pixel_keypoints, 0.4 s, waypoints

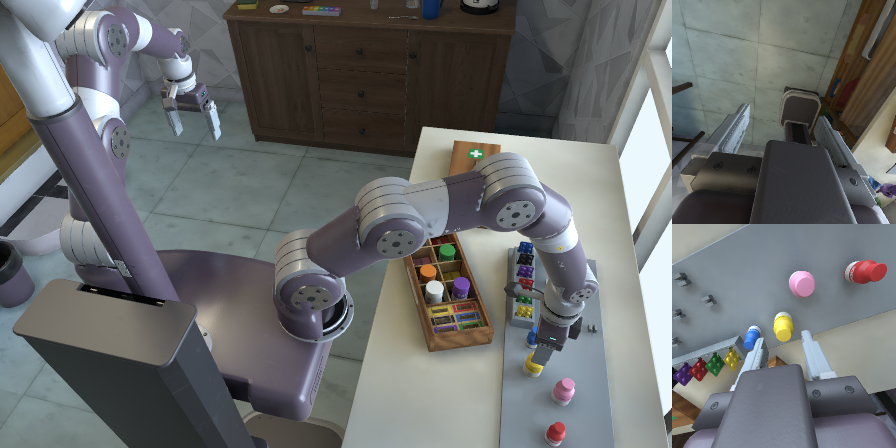R 418 250 1024, 6 69 72, -42 67 -61, 50. L -342 -228 1238, 7 69 72, 96 14 -23, 94. Base. Camera 1045, -7 -69 -72

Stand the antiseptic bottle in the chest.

R714650531703676528697718529 L347296500 B500500500
